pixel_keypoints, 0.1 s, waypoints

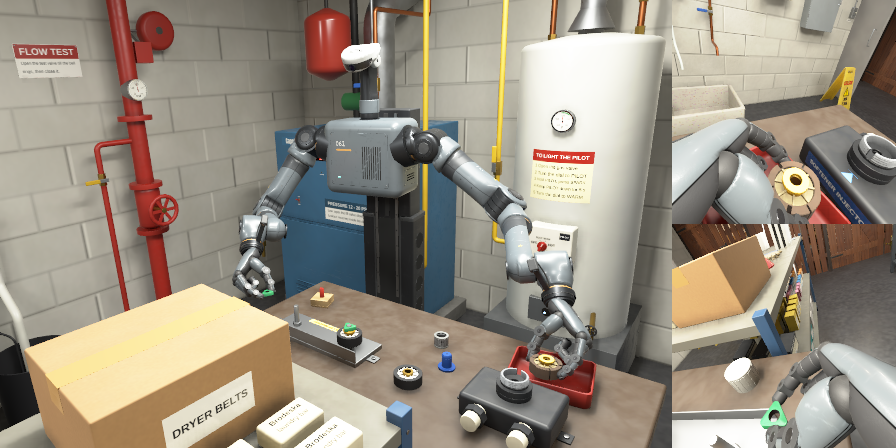R -185 177 1227, 64 69 -33, -72 39 -57, 11, tips 16 26 123, 25 62 125, 6 45 63, -14 43 56. L 412 272 925, -58 80 -13, -58 -29 76, 33, tips 17 -12 123, 26 -78 125, 6 -45 63, -14 -43 56. Camera 1443, -5 -96 -28

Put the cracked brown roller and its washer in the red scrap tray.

R401551500430598498424603503t501507499i499494498m500500500r500500500 L741634502701704496719719509t503481497i498520496m500500500r500500500
